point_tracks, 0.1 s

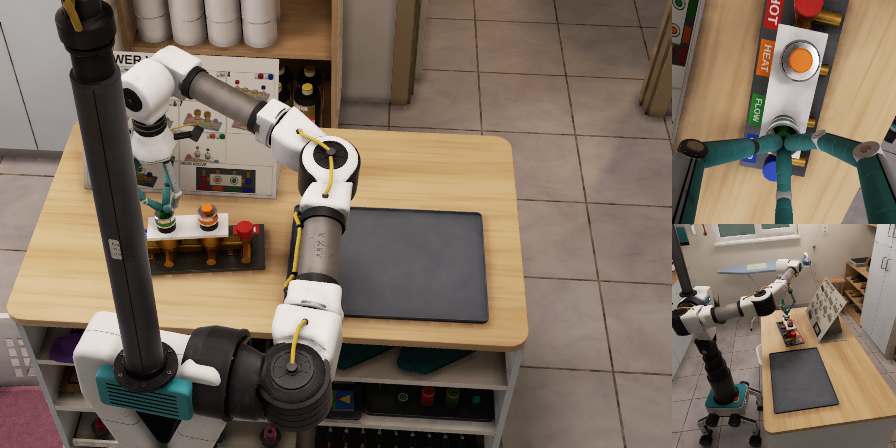R -335 -36 1869, -1 68 74, -25 71 -66, 2, tips 0 -8 199, 6 4 198, -6 3 198. Base. Camera 1495, 1 -68 -74
0: (155.2, 159.5, 1.781)
1: (164.9, 200.4, 1.876)
2: (160.7, 208.2, 1.862)
3: (0.000, -0.008, 0.199)
4: (0.006, 0.004, 0.198)
5: (-0.006, 0.003, 0.198)
base: (0.000, 0.000, 0.000)

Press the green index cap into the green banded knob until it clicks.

0: (155.7, 164.7, 1.791)
1: (165.5, 204.9, 1.887)
2: (161.2, 213.2, 1.871)
3: (0.000, -0.009, 0.200)
4: (0.008, 0.005, 0.200)
5: (-0.008, 0.004, 0.200)
